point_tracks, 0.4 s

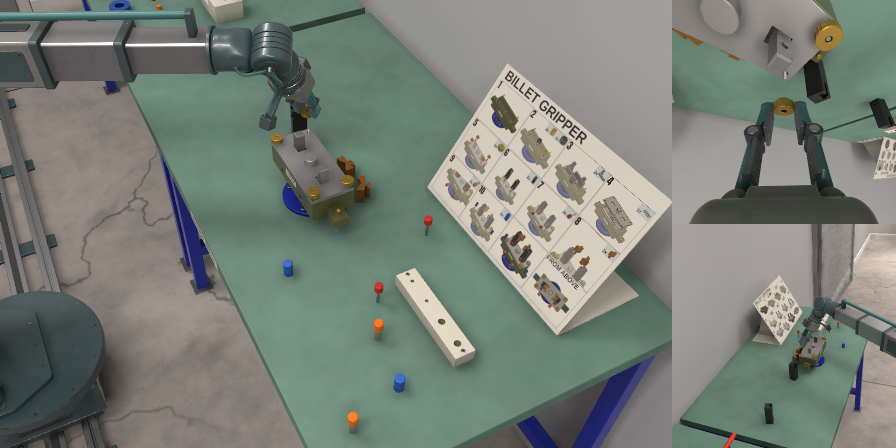R -58 -233 1404, 22 28 94, -89 -34 31, 24. Base. Camera 1027, 0 -69 -73
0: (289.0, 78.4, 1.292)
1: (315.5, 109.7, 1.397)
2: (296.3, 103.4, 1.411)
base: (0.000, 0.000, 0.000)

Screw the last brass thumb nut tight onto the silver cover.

0: (291.4, 89.5, 1.319)
1: (314.9, 118.1, 1.427)
2: (299.9, 113.3, 1.437)
